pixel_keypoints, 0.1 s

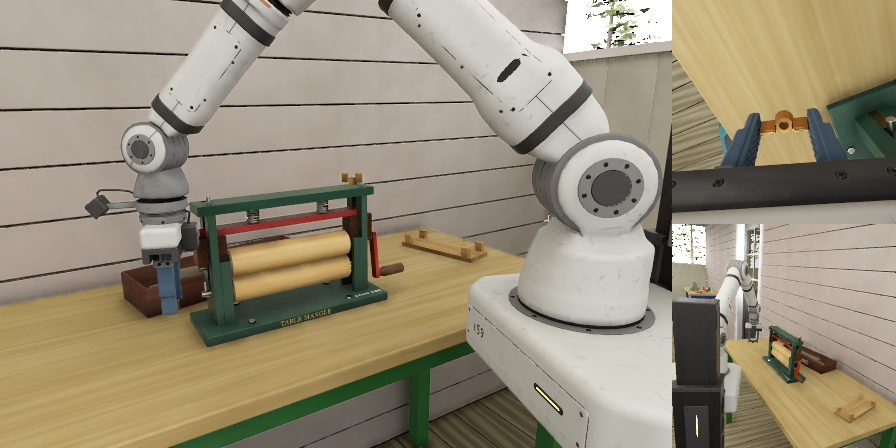R -244 112 690, 1 97 24, -20 -23 95, 44. Base. Camera 390, -2 -97 -24

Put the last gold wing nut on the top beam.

R329436500338563509339547493 B500500500
